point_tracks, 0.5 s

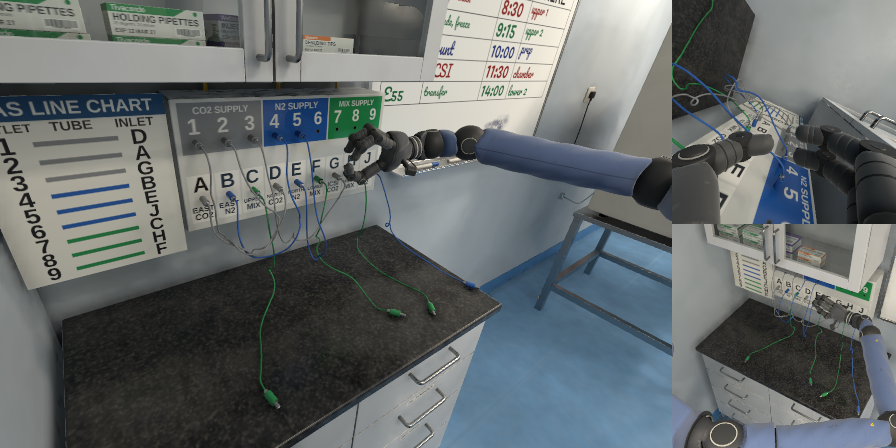R 27 -150 816, -87 25 -42, 17 -65 -74, 23, tips 0 -23 159, 15 22 160, -15 22 160. Base. Camera 644, 7 -88 -47
0: (387.4, 151.7, 0.866)
1: (344.7, 166.9, 0.832)
2: (348.2, 152.6, 0.800)
3: (0.000, -0.023, 0.159)
4: (0.015, 0.022, 0.160)
5: (-0.015, 0.022, 0.160)
base: (0.000, 0.000, 0.000)

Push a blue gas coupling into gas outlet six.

0: (410.0, 176.2, 0.869)
1: (369.1, 199.7, 0.854)
2: (377.7, 199.9, 0.814)
3: (0.000, -0.024, 0.159)
